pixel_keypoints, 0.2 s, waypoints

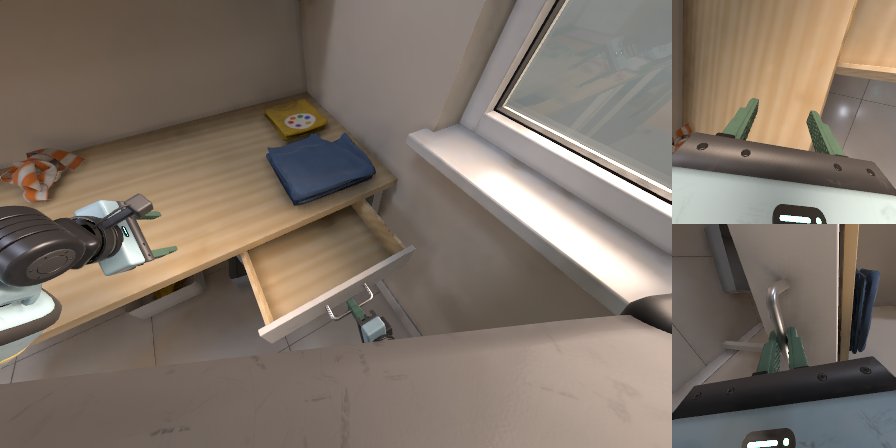R 44 220 599, -44 -42 79, -20 -82 -54, 12. L -364 19 465, -4 -3 100, 41 91 4, 68. Base. Head -6 54. Camera 1302, 0 -58 -81

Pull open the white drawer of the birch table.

R547689480519634479518627489 L266521495334542496316483496 B500500500
